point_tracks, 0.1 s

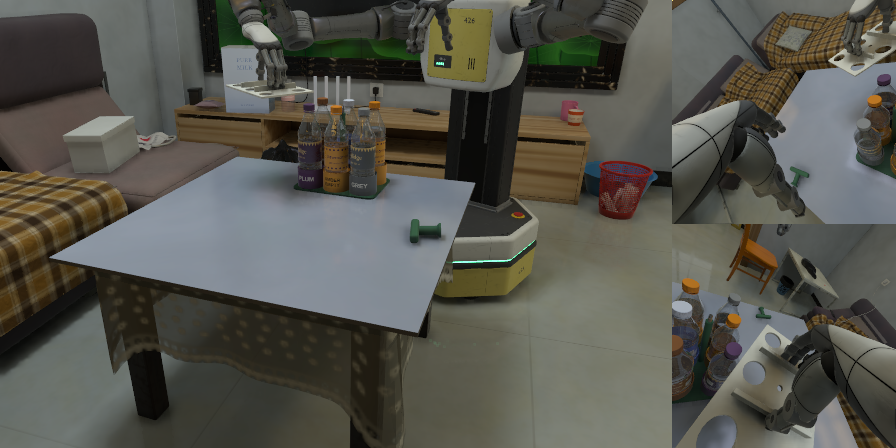R -173 -381 1411, 0 92 40, 56 33 -76, 79, tips 11 2 134, 25 98 135, 7 98 135, -12 98 131. L 220 -417 1248, 0 92 40, 80 -24 55, 99, tips 9 7 134, 24 -109 136, 7 -109 136, -11 -109 131. Base. Camera 1022, 0 -92 -40
0: (267.7, 31.3, 1.363)
1: (261.3, 77.0, 1.449)
2: (278.8, 81.8, 1.374)
3: (0.011, 0.002, 0.134)
4: (0.025, 0.098, 0.135)
5: (0.007, 0.098, 0.135)
6: (-0.012, 0.098, 0.131)
10: (433.0, -10.9, 1.201)
11: (446.4, 43.7, 1.282)
12: (410.8, 46.3, 1.215)
13: (0.009, 0.007, 0.134)
14: (0.024, -0.109, 0.136)
15: (0.007, -0.109, 0.136)
16: (-0.011, -0.109, 0.131)
base: (0.000, 0.000, 0.000)

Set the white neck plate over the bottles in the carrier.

0: (280.5, 21.4, 1.349)
1: (272.7, 68.4, 1.427)
2: (292.2, 72.0, 1.369)
3: (0.012, 0.034, 0.131)
4: (0.024, 0.080, 0.135)
5: (0.006, 0.089, 0.135)
6: (-0.012, 0.093, 0.131)
10: (433.0, -11.0, 1.201)
11: (446.4, 43.6, 1.282)
12: (410.7, 46.3, 1.216)
13: (0.010, 0.007, 0.134)
